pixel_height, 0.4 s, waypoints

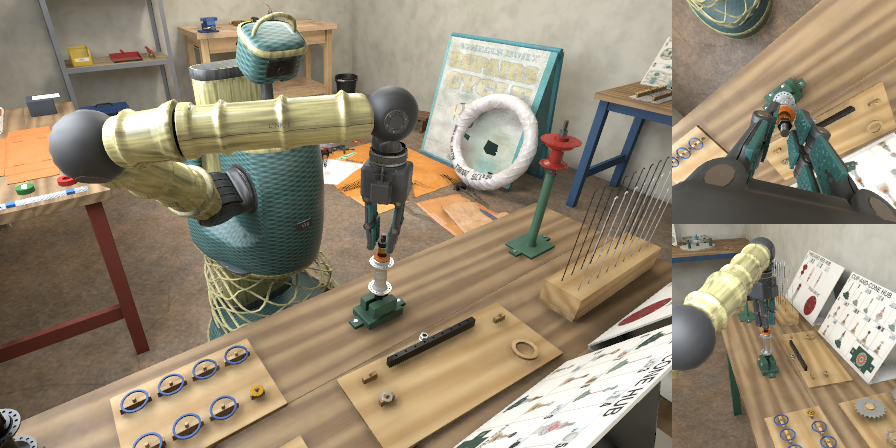R 90 428 655, 1 100 -1, 94 -1 -33, 23. Base. Camera 622, 0 52 85, 100 0 0

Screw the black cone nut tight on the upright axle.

R382236193499397501500 B500500500
